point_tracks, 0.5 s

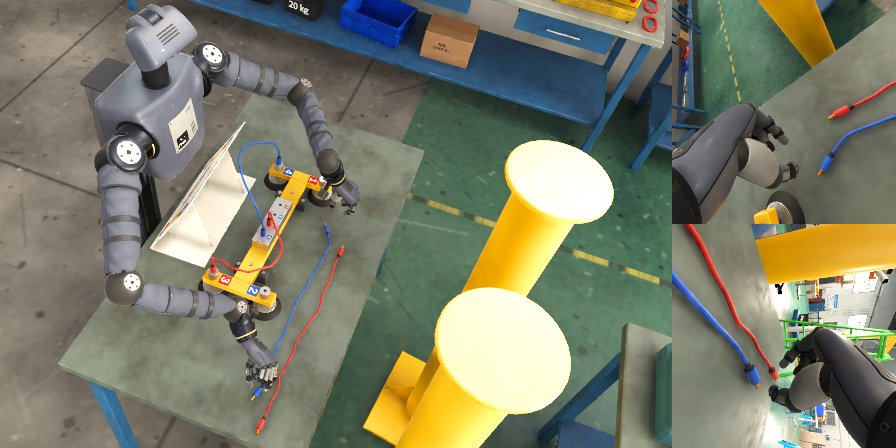R -213 444 1679, -22 96 15, 94 25 -23, 15, tips 15 26 125, 15 68 126, 6 43 74, -10 40 66, -21 39 60. L 13 -46 2018, -29 48 83, -93 -35 -12, 15, tips 14 -25 125, 15 -67 125, 6 -43 74, -10 -40 66, -21 -39 59. Base. Camera 2478, 11 -62 -78
0: (266.2, 343.9, 1.661)
1: (251.5, 382.7, 1.683)
2: (263.0, 386.6, 1.675)
3: (0.015, 0.026, 0.125)
4: (0.015, 0.068, 0.126)
5: (0.006, 0.043, 0.074)
6: (-0.010, 0.040, 0.066)
7: (-0.021, 0.039, 0.060)
10: (350.1, 189.8, 1.919)
11: (334.1, 207.1, 2.016)
12: (343.9, 210.8, 2.020)
13: (0.014, -0.025, 0.125)
14: (0.015, -0.067, 0.125)
15: (0.006, -0.043, 0.074)
16: (-0.010, -0.040, 0.066)
17: (-0.021, -0.039, 0.059)
base: (0.000, 0.000, 0.000)

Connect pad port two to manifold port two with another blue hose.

0: (266.2, 343.8, 1.660)
1: (251.5, 382.6, 1.683)
2: (263.0, 386.6, 1.675)
4: (0.015, 0.068, 0.125)
7: (-0.021, 0.039, 0.059)
10: (341.2, 201.0, 1.904)
11: (329.2, 210.1, 2.016)
12: (339.8, 211.3, 2.021)
13: (0.014, -0.025, 0.124)
16: (-0.010, -0.040, 0.065)
